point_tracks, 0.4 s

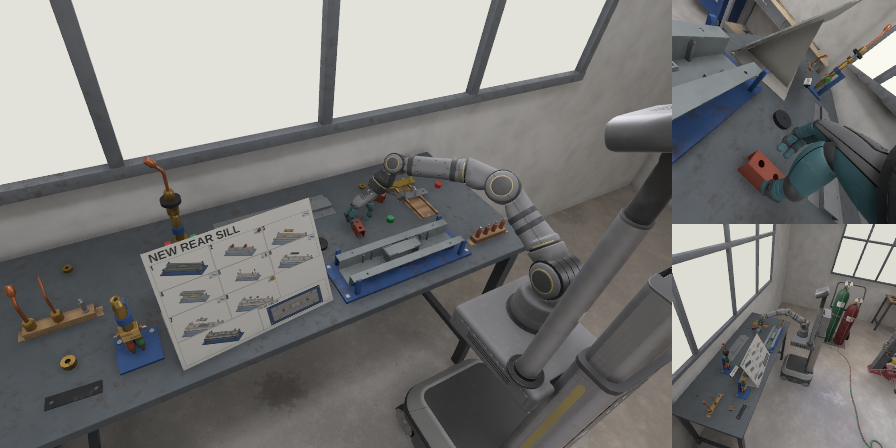R 75 -13 1362, -7 73 67, -93 20 -30, 40, tips 13 13 105, 20 65 105, 5 65 105. Base. Camera 960, 7 -74 -67
0: (362.5, 189.5, 1.281)
1: (366.9, 217.0, 1.371)
2: (349.8, 220.6, 1.352)
3: (0.013, 0.013, 0.105)
4: (0.020, 0.065, 0.105)
5: (0.005, 0.065, 0.105)
base: (0.000, 0.000, 0.000)

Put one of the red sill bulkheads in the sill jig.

0: (361.0, 195.4, 1.298)
1: (365.5, 222.2, 1.389)
2: (348.6, 225.8, 1.370)
3: (0.013, 0.013, 0.104)
4: (0.020, 0.066, 0.105)
